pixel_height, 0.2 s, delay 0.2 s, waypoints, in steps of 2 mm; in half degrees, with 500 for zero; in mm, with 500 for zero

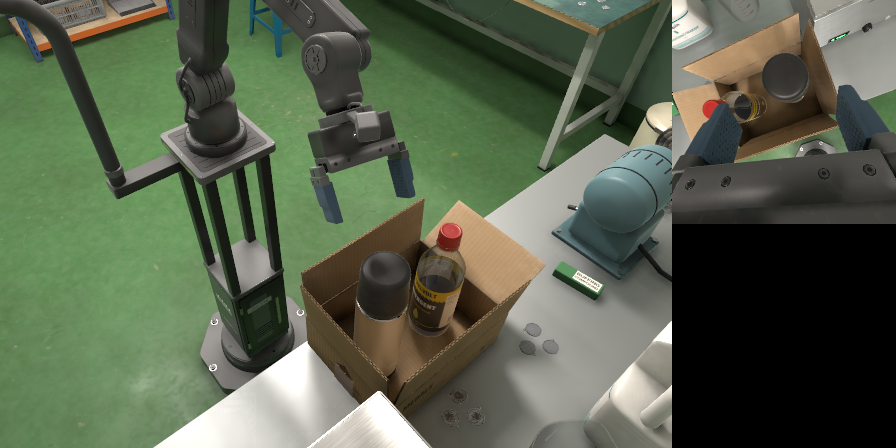R 45 469 472, 28 78 -57, -90 0 -44, 94. Camera 1621, 0 74 68, 100 0 0

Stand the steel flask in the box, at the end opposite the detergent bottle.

done
